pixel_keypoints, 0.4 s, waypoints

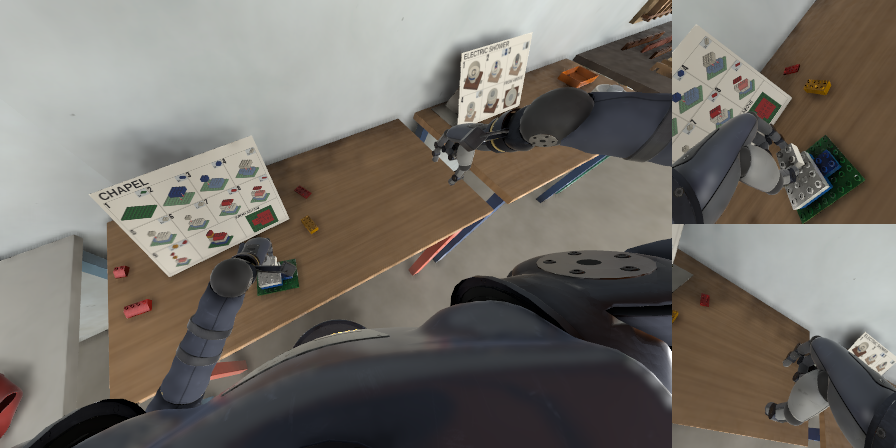R 254 -131 524, 0 50 87, -30 -83 47, 39, tips 15 10 125, 15 84 126, 6 43 74, -10 41 66, -21 39 60. L -192 109 647, -1 50 87, 9 86 -50, 15, tips 16 -27 124, 16 -68 126, 7 -45 62, -10 -43 56, -22 -41 51. Base. Head -17 60. Camera 706, 0 -50 -87

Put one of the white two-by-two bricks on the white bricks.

R634347500612427503601404497t500500500i500500500m500500500r500500500l500500500 L438537518448566522446556510t501484495i502517495m500500500r500500500l501501501 B500500500 E501500
